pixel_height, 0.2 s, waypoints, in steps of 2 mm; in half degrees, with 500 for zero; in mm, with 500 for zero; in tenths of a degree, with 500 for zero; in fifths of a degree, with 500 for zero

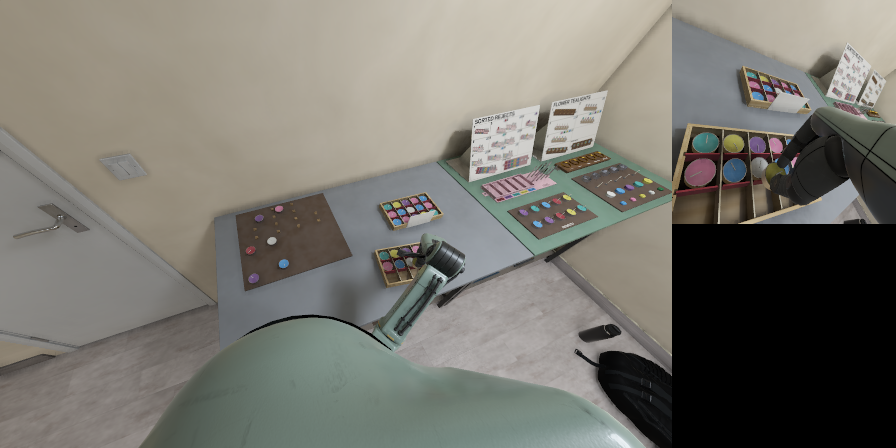R 297 706 393, 0 100 2, 41 -2 91, 5, tips 19 39 149, 21 72 150, 8 54 76, -13 51 67. Base. Head -20 52. Camera 1635, 0 79 62, 100 0 0

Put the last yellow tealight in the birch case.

R428261464499504499496t501511497i502490497m500500500r500500500 B500500500 E500500
